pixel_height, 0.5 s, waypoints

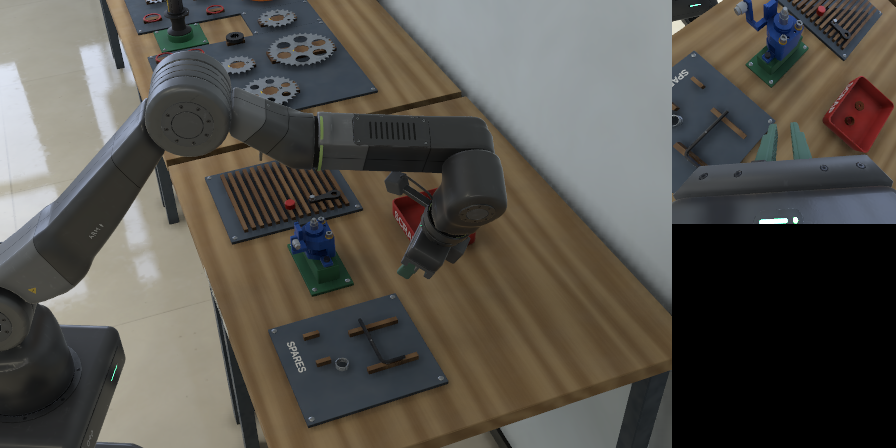R 69 876 971, -34 87 36, 42 -20 88, 18. Base. Camera 941, -3 63 77, 100 5 0

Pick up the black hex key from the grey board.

R387318056520560540500 B500500500
